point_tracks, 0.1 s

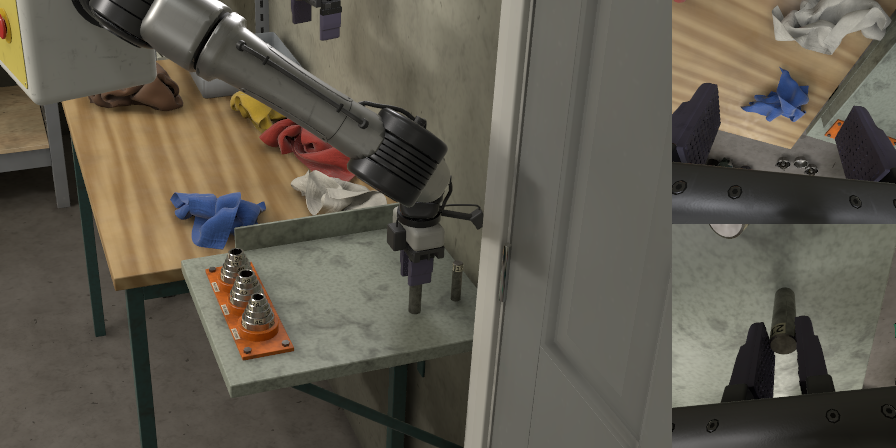R 131 79 1831, -1 86 50, 33 48 -81, 20. L -39 -377 2117, -1 87 50, 51 43 -74, 94. Camera 1057, 1 -87 -50
0: (418.2, 207.3, 1.771)
1: (410.2, 265.0, 1.847)
2: (419.8, 277.6, 1.815)
10: (314.5, -39.2, 2.057)
11: (330.0, 32.5, 2.075)
12: (299.8, 14.4, 2.159)

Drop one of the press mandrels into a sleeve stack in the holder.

0: (418.3, 205.6, 1.769)
1: (411.6, 265.2, 1.841)
2: (418.5, 274.3, 1.818)
